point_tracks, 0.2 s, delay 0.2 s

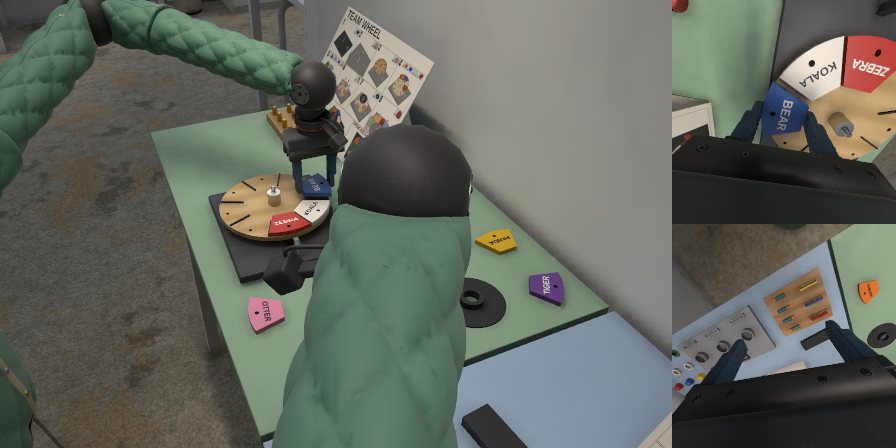R 46 145 504, 1 80 60, -15 -59 79, 110. L -43 -83 1166, 0 80 60, -93 22 -29, 56. Base. Camera 706, -1 -80 -60
0: (396.1, 288.5, 0.432)
1: (407.1, 457.2, 0.452)
2: (372.9, 333.7, 0.555)
10: (312.3, 128.7, 1.094)
11: (295.9, 185.9, 1.155)
12: (331.6, 178.4, 1.177)
base: (0.000, 0.000, 0.000)

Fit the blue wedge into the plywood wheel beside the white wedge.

0: (396.3, 288.4, 0.432)
1: (407.2, 457.0, 0.453)
2: (373.1, 333.5, 0.555)
10: (311.5, 134.6, 1.101)
11: (297.6, 190.6, 1.164)
12: (328.5, 183.9, 1.183)
